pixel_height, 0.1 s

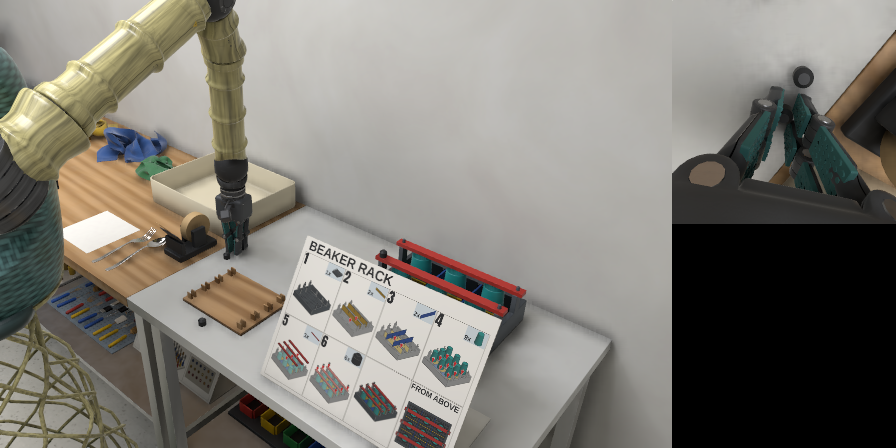R -246 904 1447, 0 100 0, -91 0 42, 13. Camera 926, 1 50 87, 100 -2 0

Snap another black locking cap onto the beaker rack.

R236242027500500500487
